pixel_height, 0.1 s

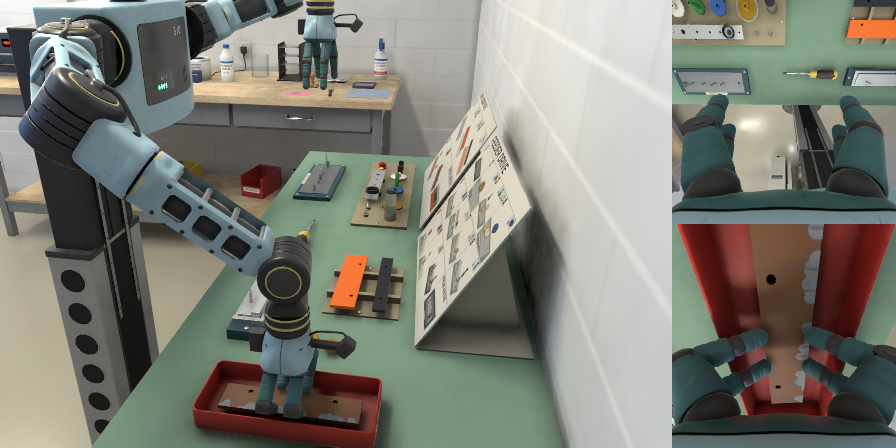R -63 565 621, 0 100 0, -18 0 -98, 31, tips 19 -21 109, 19 26 111, -19 27 111, -19 -21 109. L -33 222 1274, 0 100 0, -18 0 -98, 112, tips 19 66 131, 19 -66 131, -19 -66 131, -19 66 131. Base. Camera 577, 0 41 91, 100 0 0

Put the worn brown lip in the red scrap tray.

R289408004500500500485t500505497i500491496m500493497r500507496 L320077355500500500500 B500500500
